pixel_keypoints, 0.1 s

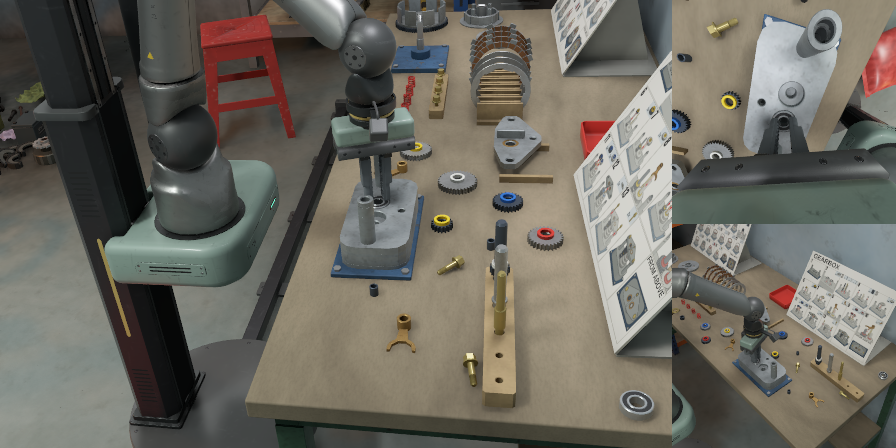R 61 -48 1115, 9 83 55, -98 16 -9, 14. Camera 638, -9 -83 -55

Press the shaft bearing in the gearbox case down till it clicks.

R535344501
